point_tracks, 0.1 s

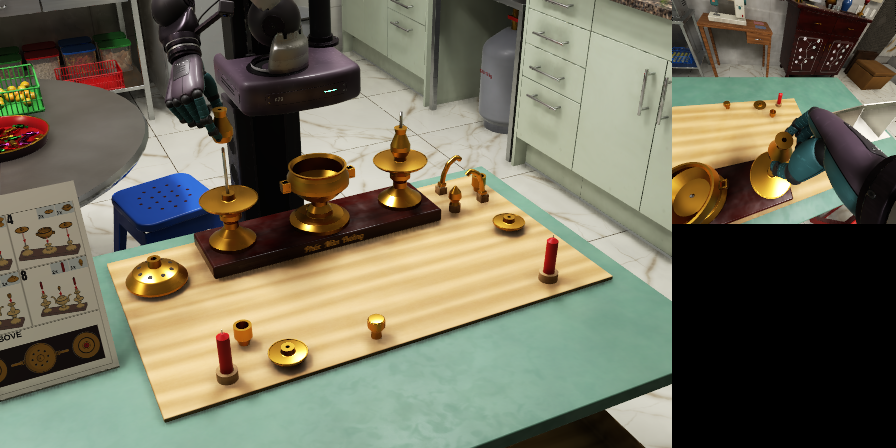R -204 -166 1370, 44 81 39, -16 49 -85, 20, tips 15 21 124, 15 68 126, 6 45 63, -10 42 56, -22 42 51. Base. Camera 809, -3 -86 -50
0: (183.4, 67.6, 1.324)
1: (222.0, 123.9, 1.387)
2: (215.4, 132.8, 1.353)
3: (0.015, 0.021, 0.124)
4: (0.015, 0.068, 0.126)
5: (0.006, 0.045, 0.063)
6: (-0.010, 0.042, 0.056)
7: (-0.022, 0.042, 0.051)
base: (0.000, 0.000, 0.000)

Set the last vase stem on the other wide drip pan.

0: (184.1, 70.0, 1.329)
1: (221.6, 127.3, 1.386)
2: (217.6, 132.9, 1.365)
3: (0.016, 0.038, 0.120)
4: (0.017, 0.050, 0.121)
